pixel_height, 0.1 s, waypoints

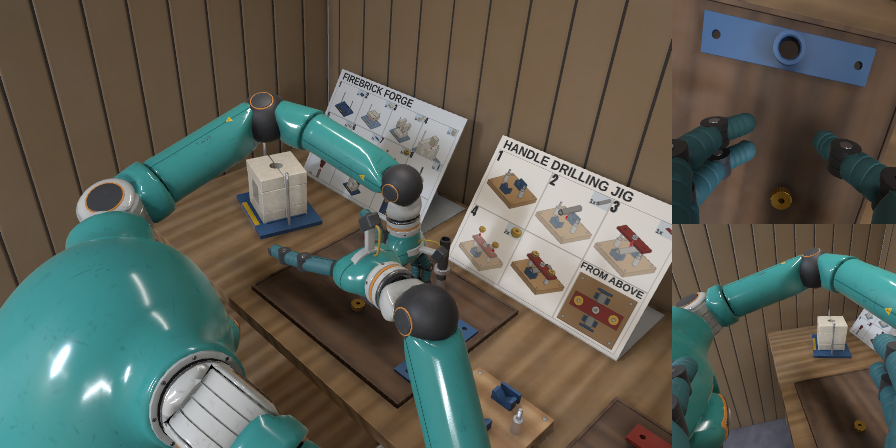R -15 534 739, -51 14 85, 86 1 51, 126, tips 0 -75 146, 12 74 147, -12 74 147. L 136 793 906, 10 99 -8, -63 0 -78, 42, tips 0 30 145, 12 -29 146, -12 -29 146. Base. Camera 895, 0 57 82, 100 0 0

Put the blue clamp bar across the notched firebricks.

R323235364500500500500 L433324076502515502501t500500500i500500500m500500500 B500500500
